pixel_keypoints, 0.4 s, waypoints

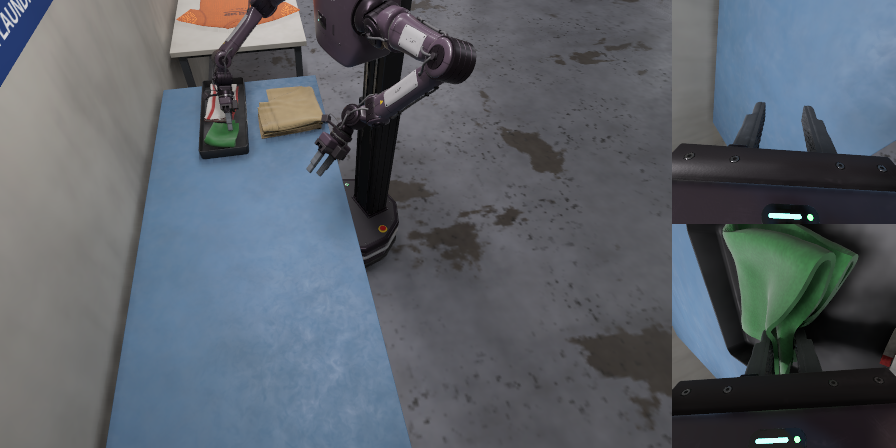R -457 -417 1659, 12 98 16, -11 -15 98, 22. L -66 -174 1233, -60 73 33, 59 12 80, 40. Base. Camera 1105, 0 -60 -80

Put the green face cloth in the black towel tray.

R390314496393355492395357500 L501374500484422500473415500 B500500500
